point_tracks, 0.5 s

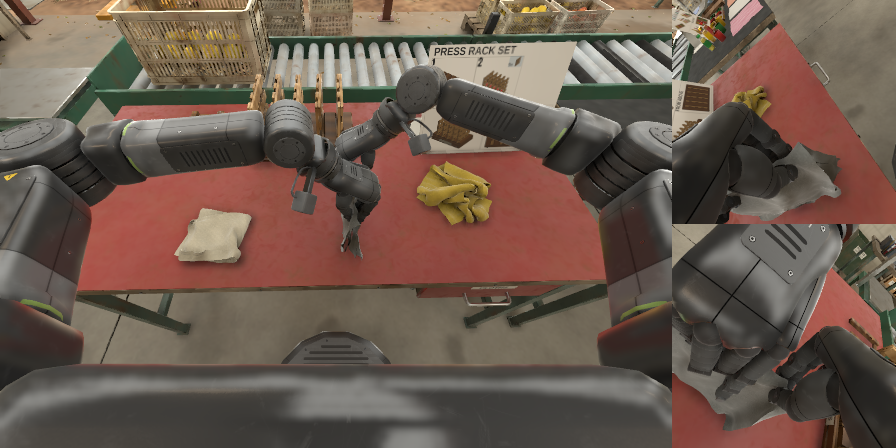R 36 -98 573, 0 53 85, -100 5 -3, 1, tips 16 37 125, 22 53 126, 5 52 126, -13 47 122, -28 49 109. L 41 -14 520, 0 53 85, -100 5 -3, 0, tips 14 -37 124, 21 -50 126, 2 -50 125, -12 -47 121, -28 -86 110. Base. Head 0 57. Camera 1414, 0 -53 -85
0: (354.6, 134.7, 0.470)
1: (355.8, 178.6, 0.573)
2: (346.6, 179.0, 0.572)
3: (0.016, 0.037, 0.125)
4: (0.022, 0.053, 0.126)
5: (0.005, 0.052, 0.126)
6: (-0.013, 0.047, 0.122)
7: (-0.028, 0.049, 0.109)
10: (359.8, 175.1, 0.418)
11: (350.3, 216.3, 0.519)
12: (360.1, 215.8, 0.520)
13: (0.014, -0.037, 0.124)
14: (0.021, -0.050, 0.126)
15: (0.002, -0.050, 0.125)
16: (-0.012, -0.047, 0.121)
17: (-0.028, -0.086, 0.110)
base: (0.000, 0.000, 0.000)
head: (0.001, 1.002)

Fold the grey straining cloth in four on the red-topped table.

0: (354.6, 134.6, 0.471)
1: (355.7, 178.6, 0.573)
2: (346.7, 178.9, 0.572)
3: (0.022, 0.082, 0.097)
4: (0.018, 0.024, 0.111)
5: (0.005, 0.037, 0.118)
6: (-0.013, 0.046, 0.122)
10: (359.4, 175.1, 0.418)
11: (350.0, 216.3, 0.519)
12: (359.8, 215.8, 0.520)
13: (0.022, -0.082, 0.097)
14: (0.018, -0.023, 0.111)
15: (0.005, -0.038, 0.118)
16: (-0.012, -0.046, 0.122)
17: (-0.028, -0.088, 0.109)
head: (0.004, 1.001)
